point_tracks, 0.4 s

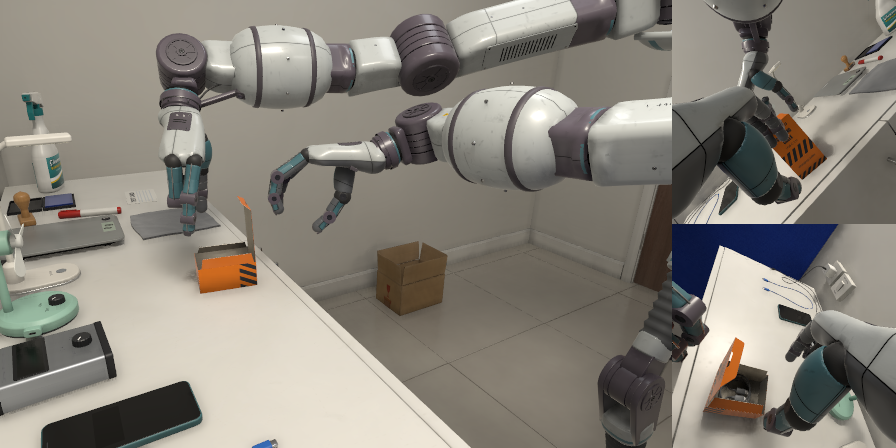R -231 -19 755, -1 94 35, 9 35 -93, 56, tips 21 6 153, 22 110 155, 9 54 93. L -62 -20 803, -49 86 13, 85 45 27, 58, tips 21 -18 153, 30 -97 154, 6 -97 154. Camera 374, 1 -94 -35
0: (186.1, 138.0, 0.713)
1: (198.2, 204.3, 0.790)
2: (188.9, 219.4, 0.719)
3: (0.021, 0.006, 0.153)
4: (0.022, 0.110, 0.155)
5: (0.009, 0.054, 0.093)
10: (332.9, 150.9, 0.787)
11: (318.6, 221.8, 0.813)
12: (279.2, 201.4, 0.792)
13: (0.021, -0.018, 0.153)
14: (0.030, -0.097, 0.154)
15: (0.006, -0.097, 0.154)

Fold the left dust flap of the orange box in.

0: (185.5, 137.6, 0.713)
1: (197.5, 204.0, 0.790)
2: (188.3, 219.0, 0.719)
3: (0.022, 0.006, 0.153)
5: (0.009, 0.054, 0.094)
10: (332.2, 150.1, 0.786)
11: (317.9, 221.1, 0.812)
12: (278.3, 200.7, 0.791)
